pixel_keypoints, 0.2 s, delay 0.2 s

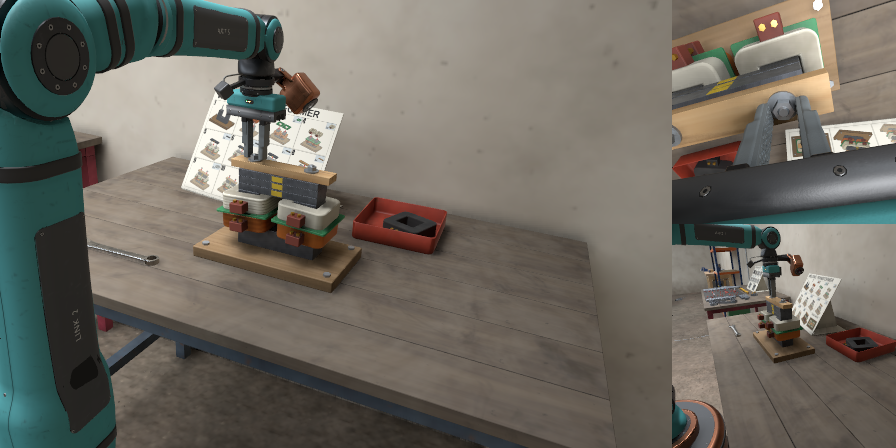R -166 -147 1068, -7 92 39, -91 -22 36, 24. Camera 520, 8 -92 -39

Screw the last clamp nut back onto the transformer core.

R421304500427391516411393483
